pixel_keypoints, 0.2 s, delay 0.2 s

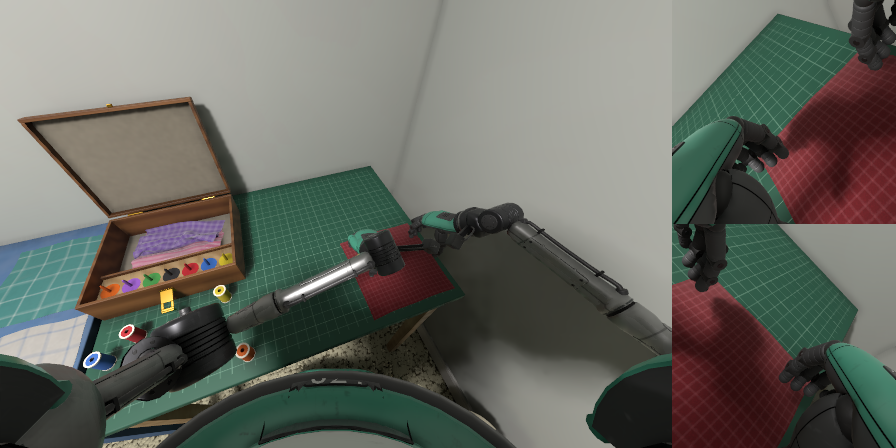R 252 55 642, -2 65 76, -55 -64 54, 67, tips 15 6 124, 21 87 125, 4 88 126, -13 89 122, -27 86 110. L 89 95 607, 1 65 76, 11 76 -64, 66, tips 15 -7 125, 21 -88 126, 4 -88 125, -12 -89 122, -28 -90 109. Base. Head 0 48. Camera 594, 0 -64 -77

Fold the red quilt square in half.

R597497554595554544571521548t500500500i500501500m500500500r500500500l499504499 L535523559534583549527539552t500500500i500500500m500500500r500501500l500500500 B500500500
